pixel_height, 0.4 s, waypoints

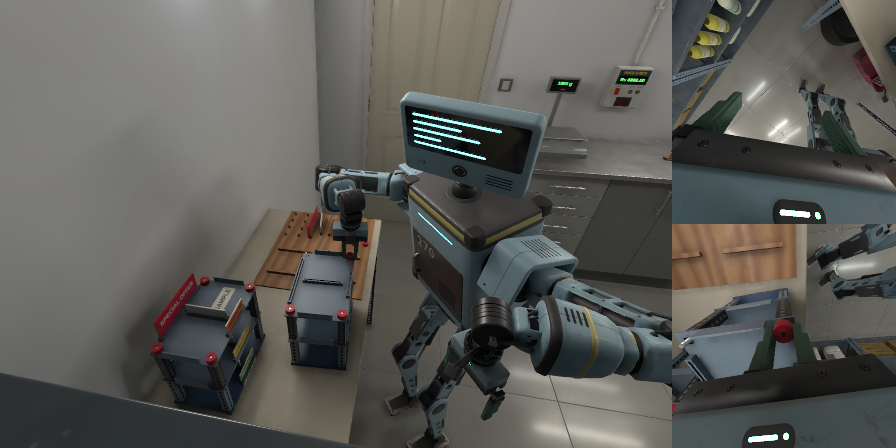R 44 767 910, 0 100 -1, 100 0 -5, 26. L 276 715 410, 0 100 0, -37 0 93, 110. Base. Camera 1032, 0 58 82, 100 0 0

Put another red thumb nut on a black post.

R349254261501581499474 L466386317500500500500 B500500500
